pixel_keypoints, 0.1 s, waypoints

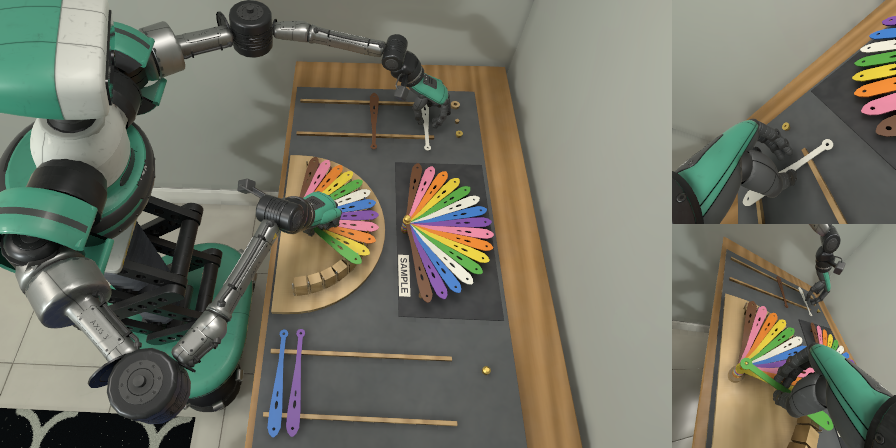R -45 7 1035, -1 53 85, 61 -67 42, 8, tips 15 35 124, 24 57 126, 6 58 125, -10 41 61, -22 40 55. L 239 -267 1245, 1 53 85, -100 -6 5, 20, tips 15 -29 124, 24 -64 126, 6 -65 126, -10 -40 66, -22 -39 59. Base. Camera 1768, -1 -53 -85

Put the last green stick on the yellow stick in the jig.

R476456502475509503481499500t501506499i500498499m501497500r500499500l500500500 L598292501581345501599346501t500500500i500499500r500501499l500500500 B500500500
